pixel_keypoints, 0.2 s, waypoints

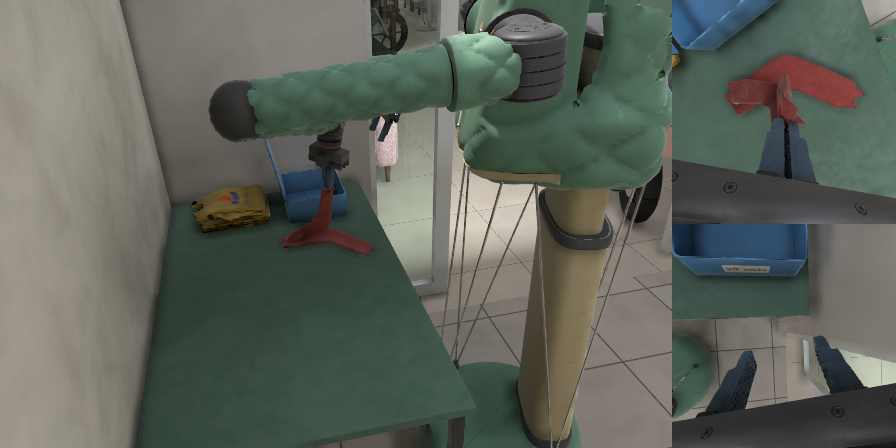R 143 -316 1914, -30 76 57, -36 -65 67, 60. L -24 -117 1630, -4 82 57, 84 34 -43, 3. Base. Camera 923, -7 -86 -50

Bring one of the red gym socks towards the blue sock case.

R552317500545372500535354500 L499390498497444501493442498 B500500500
